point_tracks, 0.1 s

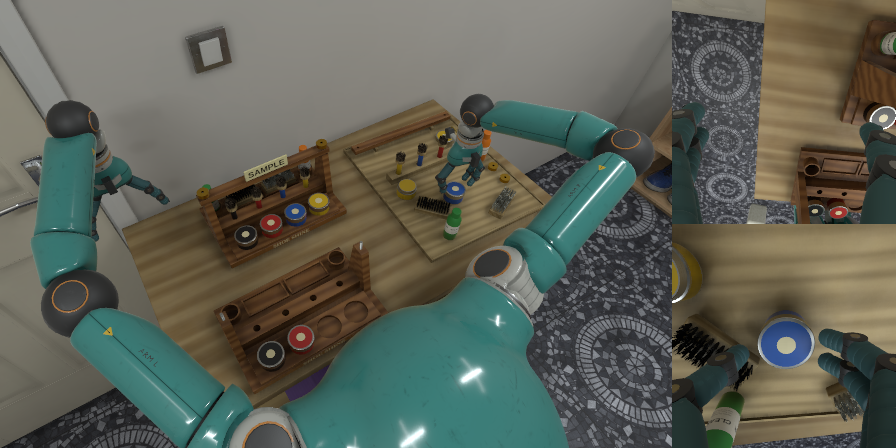R 314 -106 1167, 2 61 79, 90 -35 25, 59, tips 0 -39 146, 12 37 147, -12 37 147. L -422 -19 905, 1 61 79, 82 -46 35, 126, tips 0 75 145, 12 -74 147, -12 -74 147. Base. Camera 924, -1 -61 -79
0: (464.9, 148.3, 1.072)
1: (442.4, 187.4, 1.157)
2: (467.6, 177.4, 1.177)
3: (0.000, -0.039, 0.146)
4: (0.012, 0.037, 0.147)
5: (-0.012, 0.037, 0.147)
10: (101.8, 172.1, 0.811)
11: (161.3, 197.9, 0.931)
12: (90.8, 230.7, 0.880)
13: (0.000, 0.075, 0.145)
14: (0.012, -0.074, 0.147)
15: (-0.012, -0.074, 0.147)
base: (0.000, 0.000, 0.000)

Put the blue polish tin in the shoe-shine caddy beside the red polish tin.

0: (464.5, 149.5, 1.075)
1: (441.8, 188.6, 1.160)
2: (467.6, 178.3, 1.181)
3: (0.000, -0.040, 0.146)
4: (0.012, 0.038, 0.147)
5: (-0.012, 0.039, 0.147)
10: (101.8, 172.2, 0.811)
11: (161.3, 198.0, 0.931)
12: (90.8, 230.7, 0.880)
